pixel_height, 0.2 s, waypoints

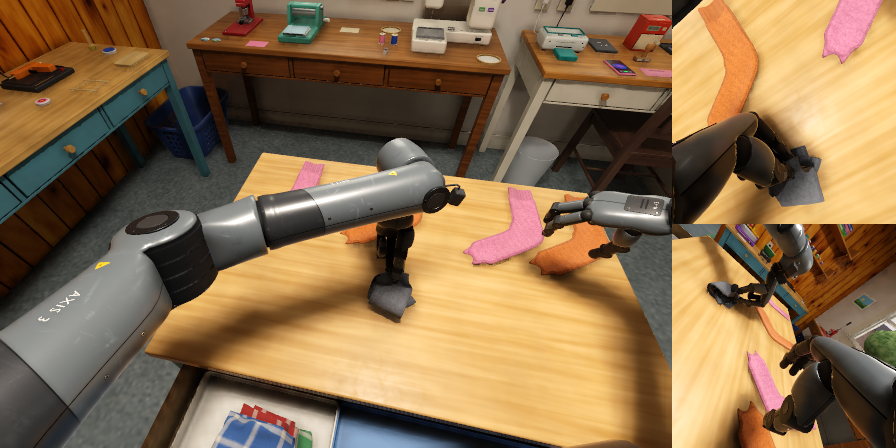R 428 442 351, -4 97 25, -81 -18 57, 66, tips 17 6 123, 27 88 125, 6 88 125, -13 41 67. L 117 522 329, -8 70 -71, -8 -71 -70, 1, tips 15 -35 125, 24 -53 126, 6 -53 124, -14 -43 56. Base. Head -7 49. Camera 678, 0 75 66, 100 0 0

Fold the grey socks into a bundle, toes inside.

R573238236500500500501t500500500i500500500m500500500r500500500 L395273154500501500499t505471488i499515494m500510494r500500500 B500500500
